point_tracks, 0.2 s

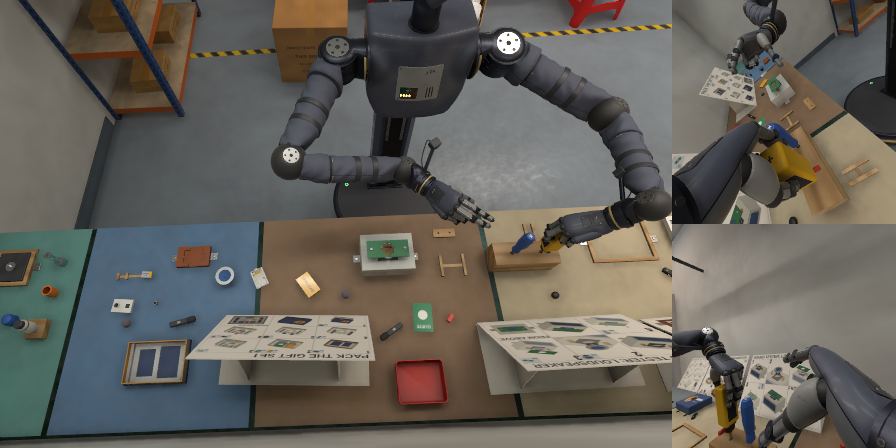R 369 -34 1003, 89 39 26, 5 47 -88, 96, tips 15 -12 123, 24 105 124, 6 106 125, -9 41 66, -21 39 60. L 603 31 1046, 2 42 91, 100 -4 -1, 36, tips 15 -20 124, 23 -71 126, 6 -71 125, -10 -43 56, -22 -42 51. Base. Camera 1961, -3 -42 -91
0: (439.8, 191.0, 0.972)
1: (469.8, 200.5, 1.054)
2: (486.4, 220.4, 0.952)
3: (0.015, -0.012, 0.123)
4: (0.024, 0.105, 0.124)
5: (0.006, 0.106, 0.125)
6: (-0.009, 0.041, 0.066)
7: (-0.021, 0.039, 0.060)
10: (583.4, 214.6, 0.937)
11: (569.0, 234.0, 1.046)
12: (548.1, 234.8, 1.046)
13: (0.015, -0.020, 0.124)
14: (0.023, -0.071, 0.126)
15: (0.006, -0.071, 0.125)
16: (-0.010, -0.043, 0.056)
17: (-0.022, -0.042, 0.051)
base: (0.000, 0.000, 0.000)

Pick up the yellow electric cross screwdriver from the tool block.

0: (433.4, 196.0, 0.983)
1: (467.4, 202.5, 1.055)
2: (477.8, 227.5, 0.961)
4: (0.024, 0.106, 0.124)
5: (0.005, 0.106, 0.125)
6: (-0.010, 0.041, 0.066)
10: (583.4, 214.5, 0.937)
11: (566.3, 234.0, 1.046)
12: (550.9, 234.6, 1.046)
13: (0.017, -0.045, 0.117)
14: (0.022, -0.057, 0.122)
15: (0.006, -0.058, 0.121)
16: (-0.010, -0.043, 0.055)
